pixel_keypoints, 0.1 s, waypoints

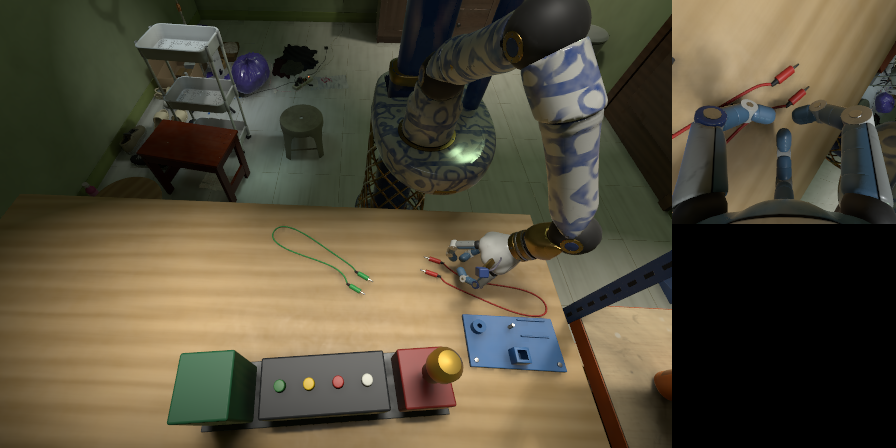R 286 92 742, -49 30 82, -7 -95 31, 22, tips 0 -19 133, 16 9 133, -16 9 133. Base. Camera 1516, -1 -55 -84

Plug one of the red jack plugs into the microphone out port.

R661537511617570508614539511i500500500m500500500 B500500500
